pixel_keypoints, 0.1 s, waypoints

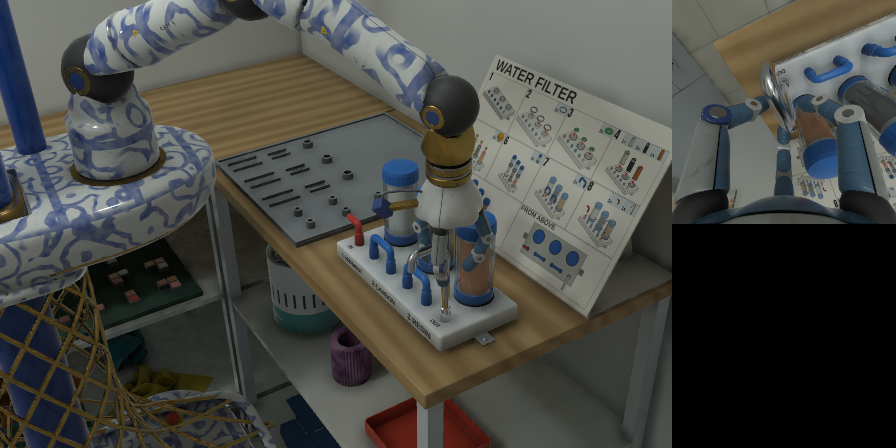R 158 58 1138, 8 81 59, 36 -57 74, 37, tips 0 -27 147, 23 14 146, -23 13 146. Base. Camera 782, -6 -85 -52

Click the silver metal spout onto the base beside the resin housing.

R612375461605509461617470466t500500500i500500500m500500500 B500500500
